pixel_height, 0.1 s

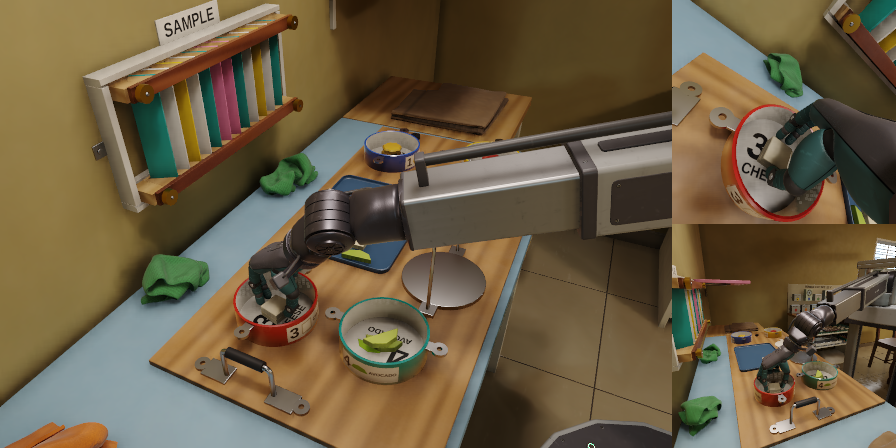R -112 598 620, 0 100 0, -77 0 64, 40, tips 15 20 122, 24 74 123, 7 76 123, -8 31 76, -18 32 66. Base. Camera 640, -1 58 81, 100 2 0

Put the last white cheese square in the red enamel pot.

R274296054500500500499t500500500i500500500m500499500r500500501l500501504 B500500500
